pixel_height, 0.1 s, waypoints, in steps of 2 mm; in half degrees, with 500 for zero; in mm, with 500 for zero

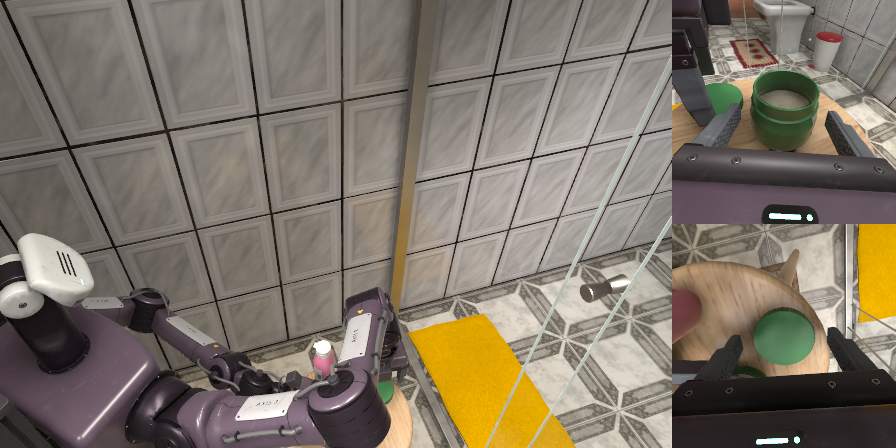R 83 1047 573, 0 100 1, 98 0 19, 98. L 12 1040 478, 93 32 -17, -18 0 -98, 98. Camera 1530, -1 69 72, 100 1 0

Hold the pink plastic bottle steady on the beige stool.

R374375254508487515480 L326409260500500501500
